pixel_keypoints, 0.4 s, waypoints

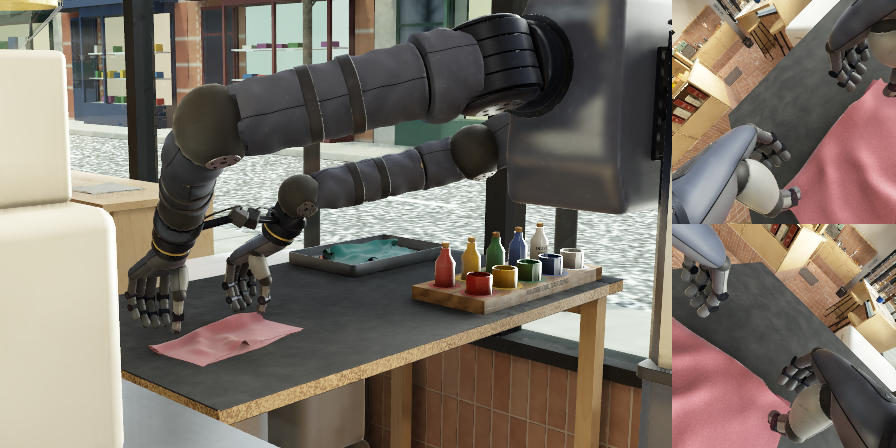R -151 140 1559, 1 99 15, -81 -8 58, 36, tips 15 22 124, 21 72 125, 4 72 125, -13 73 121, -28 75 109. L -265 154 1429, 2 99 14, 57 10 -82, 36, tips 15 -21 125, 21 -72 125, 4 -72 125, -12 -73 122, -28 -75 109. Base. Camera 430, 0 -99 -17

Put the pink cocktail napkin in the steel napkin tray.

R407530504424635501398629503t500500500i500500500m500500500r500500500l500500500 L330532500341650498325639501t500500500i500500501m500500500r500500500l500500500 B500500500
